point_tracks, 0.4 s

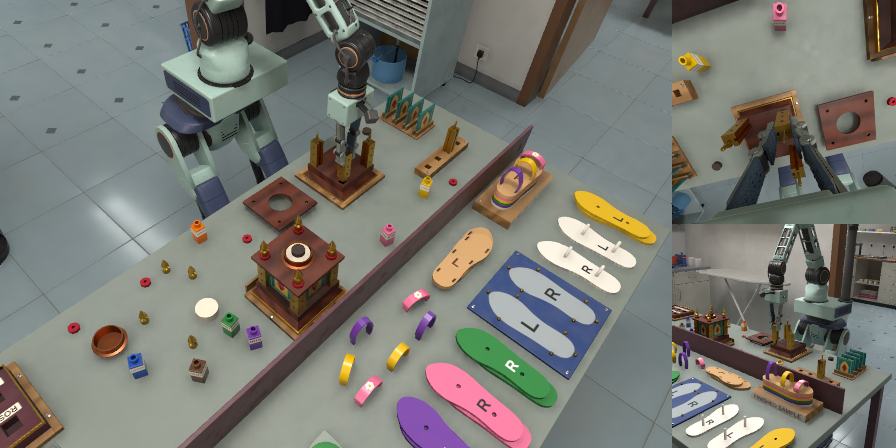R 24 -175 1249, -6 66 75, -68 53 -51, 23. Base. Camera 1746, 6 -66 -75
0: (348.5, 113.1, 1.159)
1: (350.4, 148.7, 1.260)
2: (338.8, 156.6, 1.238)
base: (0.000, 0.000, 0.000)

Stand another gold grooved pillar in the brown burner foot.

0: (347.6, 119.5, 1.172)
1: (348.2, 155.3, 1.271)
2: (339.6, 161.3, 1.254)
